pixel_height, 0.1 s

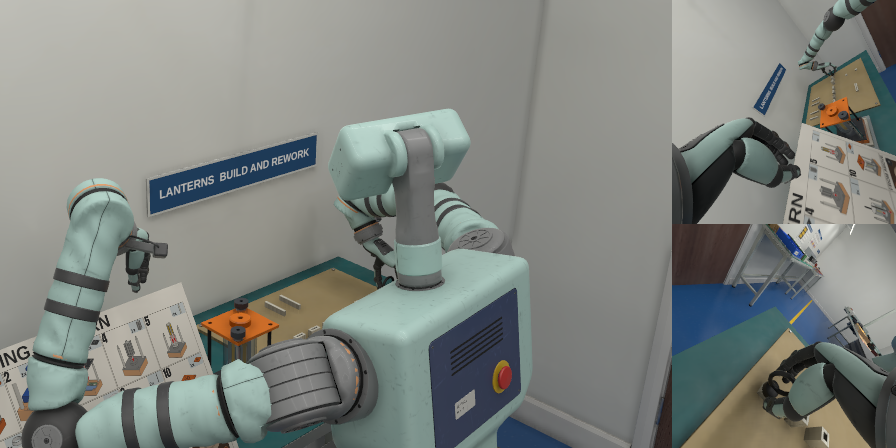R 159 926 1861, 0 100 0, 75 0 -66, 30, tips 13 18 104, 20 61 105, 5 61 105. L -263 633 1262, 1 99 17, -5 17 -98, 9, tips 13 -29 105, 18 -50 105, 4 -50 106. Base. Camera 957, 2 39 92, 100 -5 0

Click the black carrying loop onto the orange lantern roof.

R386290024500500500501t500500500i500499500m500500500 L136280324500500500499i500500499m500500500 B500500500
